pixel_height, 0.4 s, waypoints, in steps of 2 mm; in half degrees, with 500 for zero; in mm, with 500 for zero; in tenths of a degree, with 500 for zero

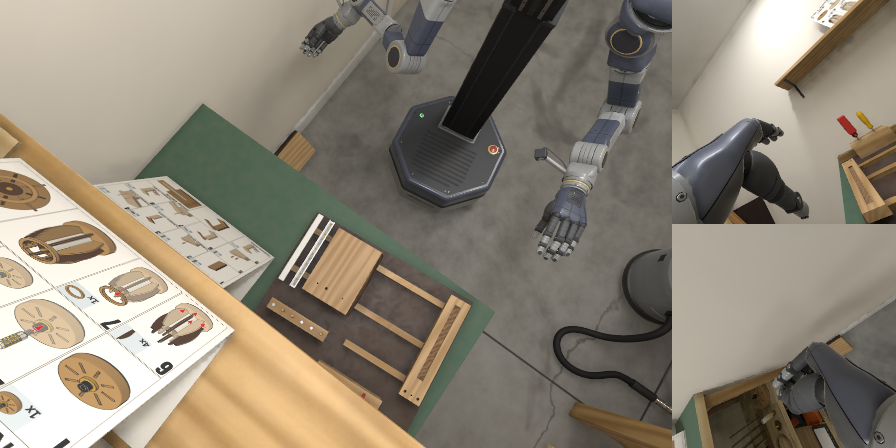R -107 1291 935, -66 14 -74, -40 76 51, 0, tips 12 42 123, 22 49 125, 4 51 126, -12 51 122, -28 53 109. L 467 978 196, -39 58 -72, 28 82 51, 96, tips 15 12 123, 21 -106 124, 4 -106 125, -13 -107 122, -28 -104 102. Base. Camera 2103, 0 97 24, 100 0 0

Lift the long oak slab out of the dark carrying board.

R309043399504509497500t502500499i500499500m499498499r500499500l500500500 L538241562501501500500m500500500 B500500500
